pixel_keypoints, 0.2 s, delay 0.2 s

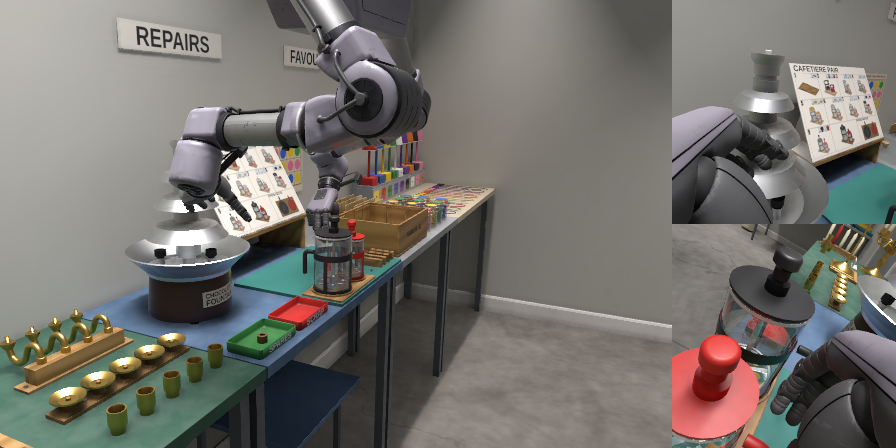R -14 35 1539, 15 98 15, -45 20 -87, 28, tips 15 25 124, 22 69 125, 5 69 125, -11 40 66, -27 38 59. L -211 -38 1077, 37 52 77, 68 41 -61, 96, tips 15 11 123, 26 -102 125, 5 -105 125, -16 -104 122, -39 -101 104. Base. Camera 513, 1 -97 -23

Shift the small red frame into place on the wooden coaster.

R499428495509487498500493493t500495500i500505500m500505500r500500500l500500500 L359415500410487500377453500t500500501i500498499r500500500l500500500 B500500500
